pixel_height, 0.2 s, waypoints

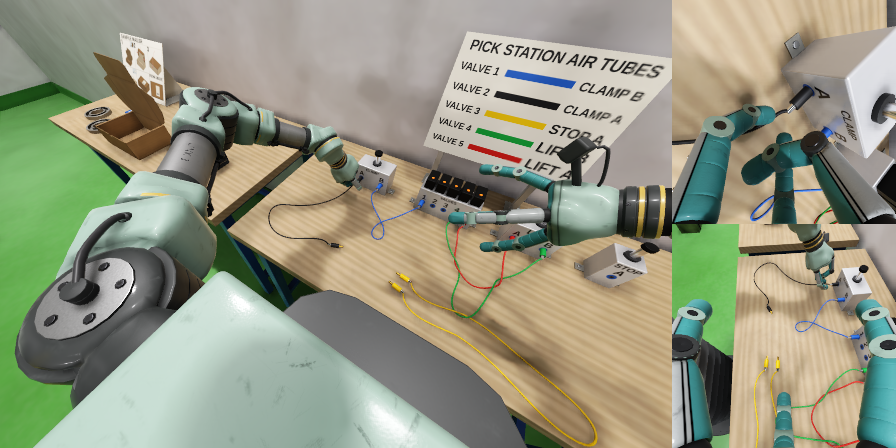R 246 292 253, -63 58 51, 77 40 50, 142, tips 0 -82 147, 71 41 147, -71 41 147. L 68 547 617, 41 85 33, 45 -50 74, 29, tips 0 -28 101, 18 -9 147, -17 -9 146. Base. Head 33 52. Camera 609, 0 79 61, 100 0 0

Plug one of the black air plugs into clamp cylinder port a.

R478211318 L349186079503522502499t500500501i499499500m500500500 B500500500
